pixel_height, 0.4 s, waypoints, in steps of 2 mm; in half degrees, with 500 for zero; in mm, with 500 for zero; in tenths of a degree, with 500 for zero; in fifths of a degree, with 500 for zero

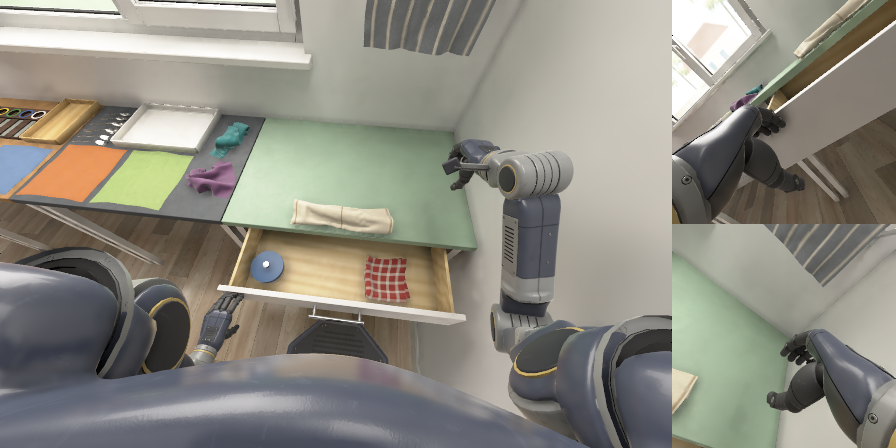R 300 427 396, 3 97 26, 11 -26 96, 60, tips 15 9 124, 21 84 125, 4 84 125, -12 84 122, -27 87 109. L -318 770 113, 6 86 50, -10 51 -86, 83, tips 14 3 124, 21 -96 126, 4 -94 125, -13 -97 122, -28 -97 106. Base. Head 7 60. Camera 1496, 0 87 50, 100 0 0

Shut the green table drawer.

R453171534500500500499t500500500i500500500m500500500r500500500l500500500 L242296362507501500503t500500500m500493499r500500500l500500500 B500500500
